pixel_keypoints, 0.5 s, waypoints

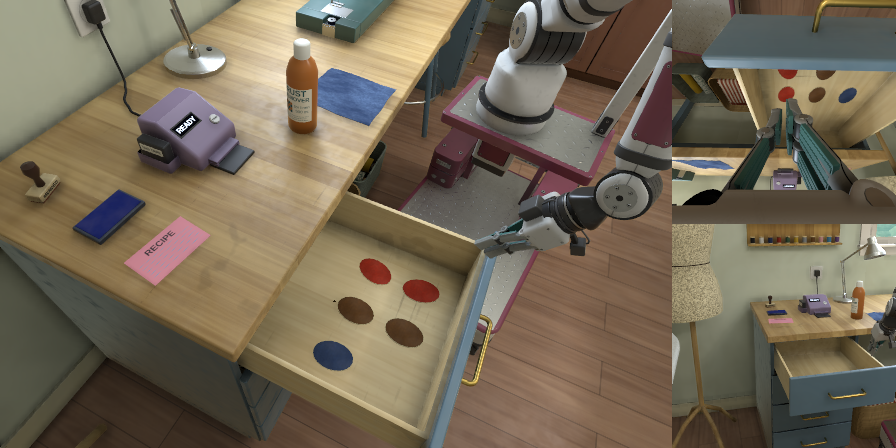R 291 37 794, -51 35 79, -42 70 -58, 5. Camera 856, 5 -63 -78

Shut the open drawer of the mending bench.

R751543545693562542692580538
